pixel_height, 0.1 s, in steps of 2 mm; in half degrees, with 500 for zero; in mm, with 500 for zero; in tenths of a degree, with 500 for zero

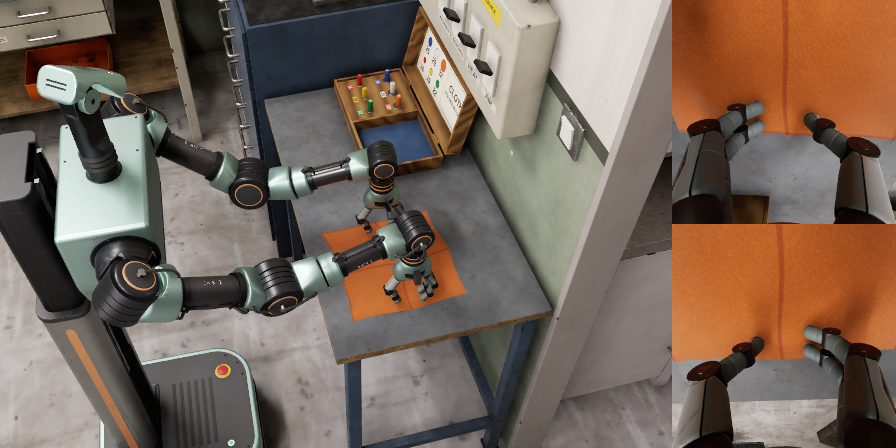R 131 1450 1012, 0 100 0, 97 0 25, 43, tips 0 -31 145, 12 29 146, -12 29 146. L 70 1450 1228, 0 100 0, -97 0 -25, 43, tips 0 31 145, 12 -29 146, -12 -29 146. Base. Camera 2267, -2 76 65, 100 3 0

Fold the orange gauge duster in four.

R408295406500500500502t500500500i500500500m500501500 L379226407500500500501t500500500i500500500m500500500 B500500500
